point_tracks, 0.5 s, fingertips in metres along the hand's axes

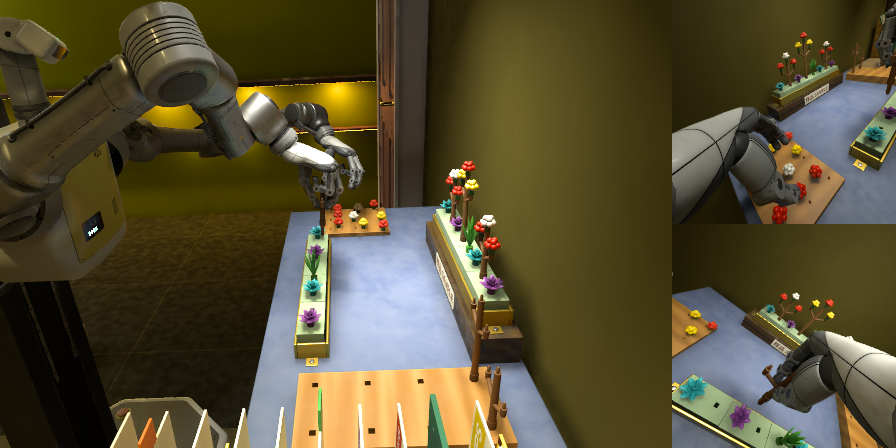R -31 -49 1059, 9 90 42, 100 -8 -4, 5, tips 17 39 134, 26 60 136, 7 60 136, -11 45 65. L 11 -114 1376, -5 100 1, -91 -5 42, 62, tips 12 -12 134, 25 -89 136, 7 -90 135, -11 -44 71. Base. Camera 586, -5 -91 -42
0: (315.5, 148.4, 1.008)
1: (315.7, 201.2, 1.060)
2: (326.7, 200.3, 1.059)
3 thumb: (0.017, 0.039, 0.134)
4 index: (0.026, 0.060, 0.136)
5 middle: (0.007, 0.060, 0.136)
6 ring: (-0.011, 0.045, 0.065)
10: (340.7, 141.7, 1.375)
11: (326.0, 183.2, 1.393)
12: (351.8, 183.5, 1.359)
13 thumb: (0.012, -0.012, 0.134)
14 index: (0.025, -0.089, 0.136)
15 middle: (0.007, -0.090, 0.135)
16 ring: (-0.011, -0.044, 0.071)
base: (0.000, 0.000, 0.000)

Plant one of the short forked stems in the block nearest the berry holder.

0: (308.8, 161.4, 1.085)
1: (310.7, 210.0, 1.136)
2: (319.0, 209.3, 1.135)
3 thumb: (0.017, 0.045, 0.132)
4 index: (0.025, 0.056, 0.135)
5 middle: (0.007, 0.057, 0.134)
10: (340.8, 141.6, 1.375)
11: (326.0, 183.1, 1.393)
12: (351.9, 183.4, 1.358)
13 thumb: (0.013, -0.012, 0.134)
